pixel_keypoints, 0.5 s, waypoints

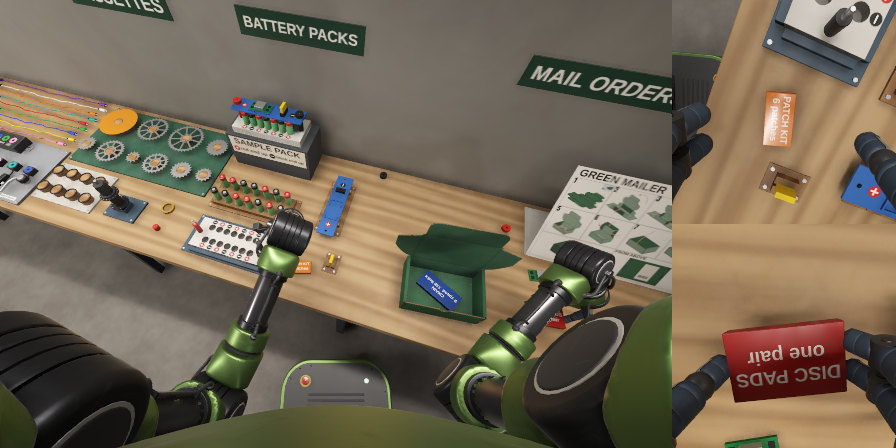R 547 234 763, -7 64 77, -98 -18 6, 74, tips 0 -44 145, 12 47 146, -12 48 147. L -132 66 811, -19 49 85, 0 -87 50, 99, tips 0 59 146, 12 -57 147, -12 -57 147. Base. Head 0 60. Camera 878, 0 -50 -87

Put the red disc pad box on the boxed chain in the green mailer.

R649563500648588518620600501t500511499i500484499m500495500 L453503500453504502449567497t500499500i500500500m500500500 B500500500
